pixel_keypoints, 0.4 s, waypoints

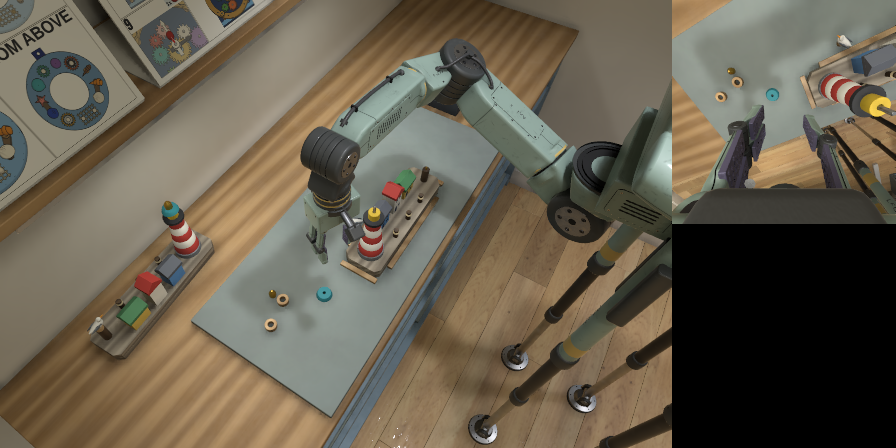R -5 37 930, 1 57 82, 85 -44 29, 50. Base. Camera 977, -1 -57 -82

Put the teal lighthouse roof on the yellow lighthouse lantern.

R485542604471591601503582587 B500500500
